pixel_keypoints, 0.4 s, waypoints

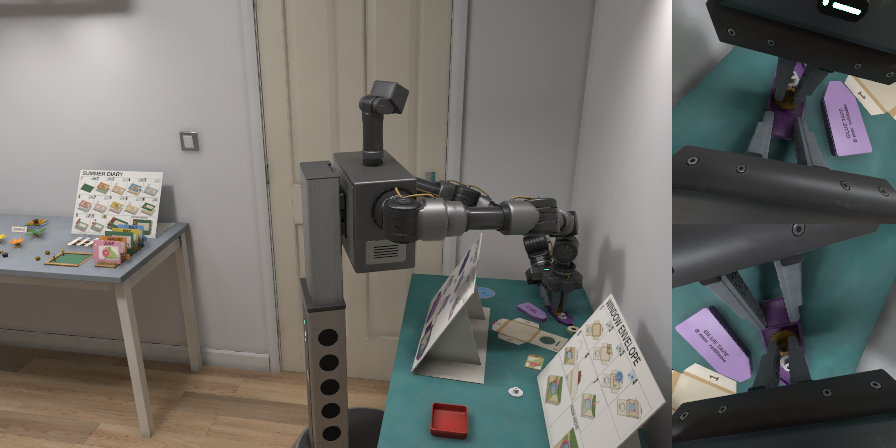R 712 267 1845, 3 93 35, 99 -7 10, 12. L 707 257 1888, 11 90 -41, -99 7 -10, 27. Base. Camera 942, -3 -94 -35

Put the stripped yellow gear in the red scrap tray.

R724565495717617496724615495 L704564500711616501716616499
